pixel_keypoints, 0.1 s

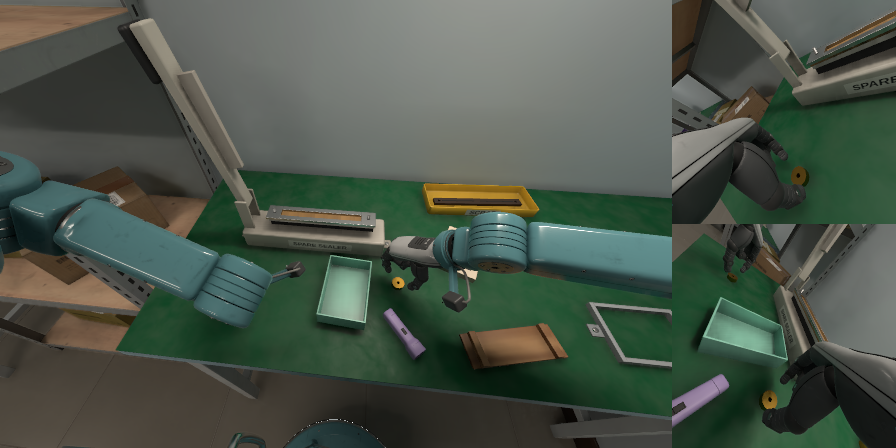R 134 110 534, 0 67 75, -71 -52 47, 26, tips 15 18 124, 15 75 125, 6 43 74. L -184 144 503, 0 66 75, 71 53 -46, 26, tips 15 -18 124, 15 -75 125, 7 -43 74. Base. Camera 513, 0 -66 -75

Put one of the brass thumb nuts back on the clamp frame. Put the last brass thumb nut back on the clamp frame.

R574532521572594515552570520t500501500i500500500m500500500 L390565523414622522404603516t500501500i500500500m500500500
